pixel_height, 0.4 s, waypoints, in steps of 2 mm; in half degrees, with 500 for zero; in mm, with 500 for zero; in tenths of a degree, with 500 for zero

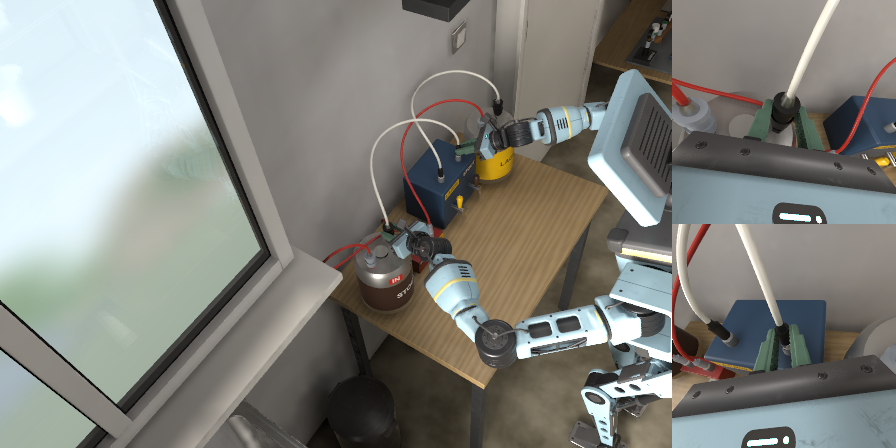R 179 1504 1465, -83 47 29, 32 -1 95, 16. L -70 1464 1122, -58 42 70, 76 -3 65, 31. Base. Camera 2525, -12 78 62, 99 16 0

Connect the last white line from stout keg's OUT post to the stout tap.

R460148510500500499484 L389232526499500499469 B500499500
